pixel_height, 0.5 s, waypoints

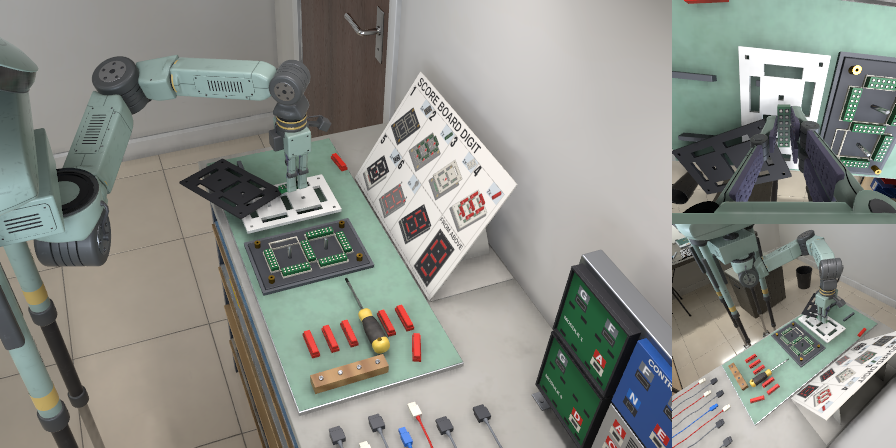R -88 1016 1265, 0 100 1, 42 1 -91, 15. Base. Camera 1115, 0 67 74, 100 0 0

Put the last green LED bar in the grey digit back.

R285221080499510500494 B500501500
